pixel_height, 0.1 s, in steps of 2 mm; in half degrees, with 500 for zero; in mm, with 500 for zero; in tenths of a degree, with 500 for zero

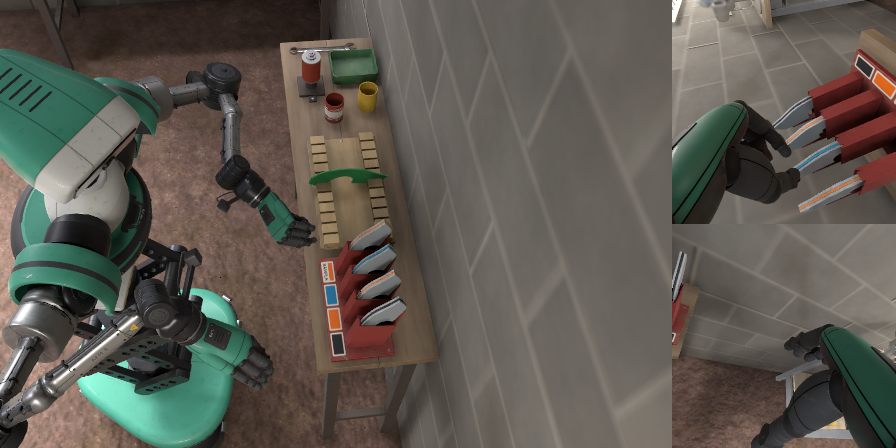R -134 1136 415, 0 100 0, 97 0 -26, 96, tips 15 -12 123, 21 106 124, 4 106 125, -13 107 122, -28 104 102. L -9 1313 773, 84 53 12, -14 0 99, 6, tips 15 -32 124, 15 -62 125, 6 -44 74, -10 -40 66, -22 -39 59. Base. Camera 2384, 3 85 52, 100 -4 0

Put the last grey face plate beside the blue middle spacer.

done
